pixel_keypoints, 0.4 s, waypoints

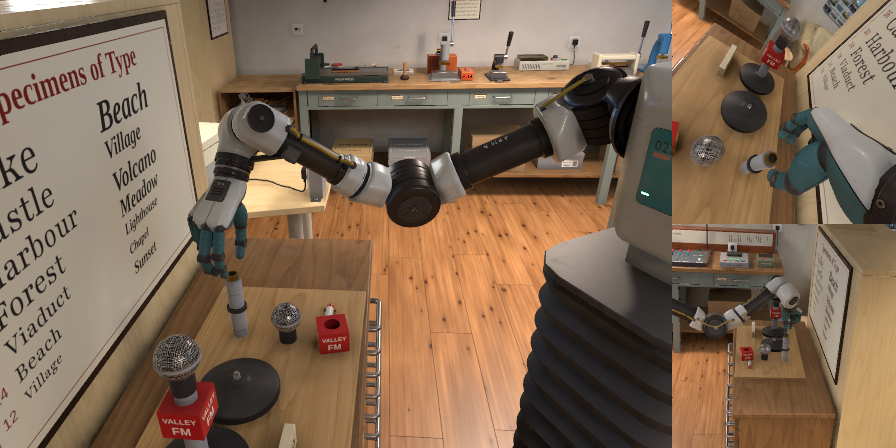R -179 62 848, 3 89 45, -38 42 -82, 46, tips 15 16 124, 24 78 125, 6 78 125, -10 40 66, -22 39 60. Base. Camera 597, -3 -89 -45

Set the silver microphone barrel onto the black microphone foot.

R385470509404552505385578514t501510499i500496500m500496500r500500498l501500498 B500500500
